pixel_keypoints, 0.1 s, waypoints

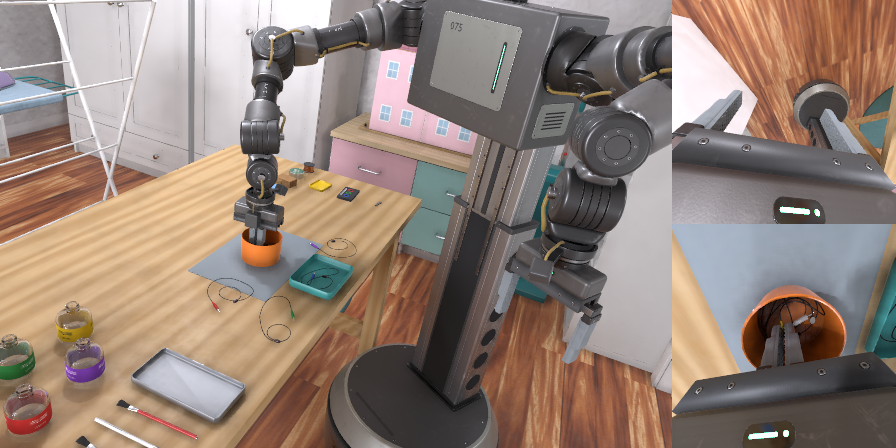R -196 59 1272, -13 88 46, 94 25 -21, 5. L 291 152 752, -13 88 46, -55 -45 70, 110. Base. Camera 693, 13 -88 -46

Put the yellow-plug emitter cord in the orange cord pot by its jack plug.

R423469499413531501428537498 L724550500 B500500499
